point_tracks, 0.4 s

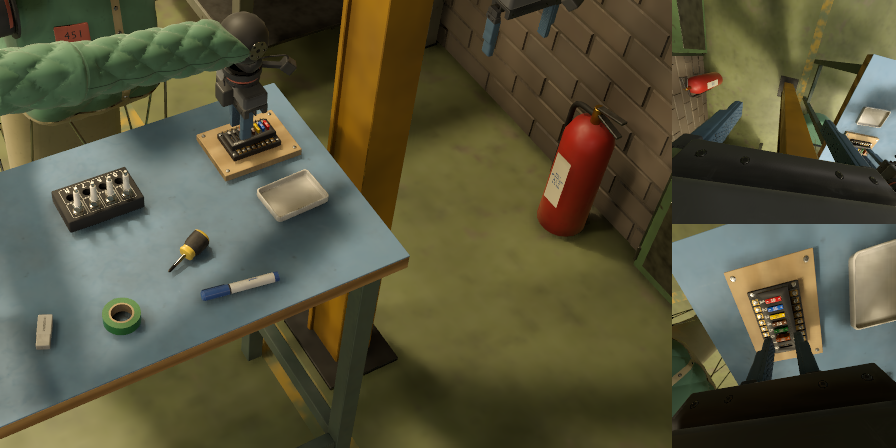R -175 -179 2053, -8 65 75, 51 68 -53, 28. L 311 -320 1932, -9 66 75, -86 33 -39, 110. Camera 1501, 8 -66 -75
0: (241.0, 76.1, 1.962)
1: (233.5, 117.0, 2.065)
2: (245.6, 133.5, 2.040)
10: (530.7, -19.6, 1.842)
11: (485.1, 47.5, 1.907)
12: (545.1, 27.3, 1.958)

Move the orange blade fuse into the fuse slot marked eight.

0: (241.0, 77.6, 1.964)
1: (233.6, 118.4, 2.068)
2: (245.7, 135.0, 2.042)
10: (530.5, -19.7, 1.842)
11: (485.0, 47.5, 1.907)
12: (545.0, 27.2, 1.957)
